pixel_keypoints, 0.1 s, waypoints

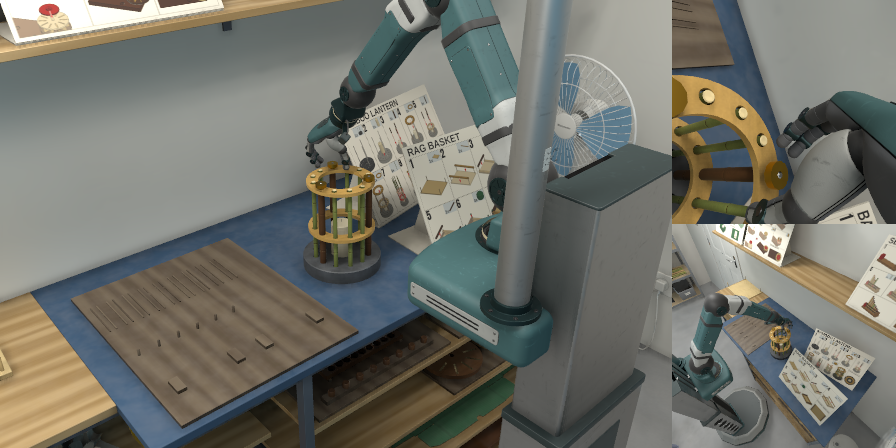R -11 -144 1647, 23 70 68, -87 -16 47, 60, tips 15 9 125, 21 84 125, 4 84 126. Base. Camera 1764, -2 -88 -48

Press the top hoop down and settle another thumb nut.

R482349501510412499479406502t500500500i500500500m500500500 B500500500
